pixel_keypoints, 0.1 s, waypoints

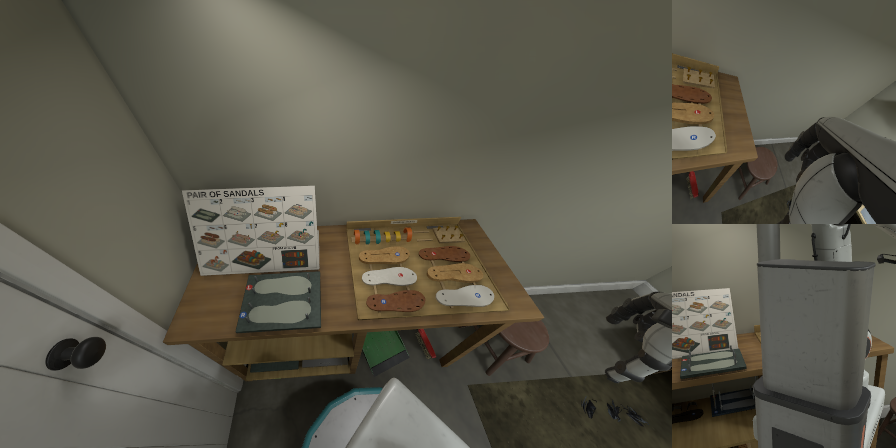R 564 238 448, 0 70 72, 65 -55 53, 77, tips 22 -2 177, 21 132 178, 8 61 106, -14 57 94, -30 55 85. Base. Head 43 46. Camera 1503, 0 -69 -72

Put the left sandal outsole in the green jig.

R791596612742659602739616578t500515500i500485500m500500501r500500501l501500500 B500500500 E498500
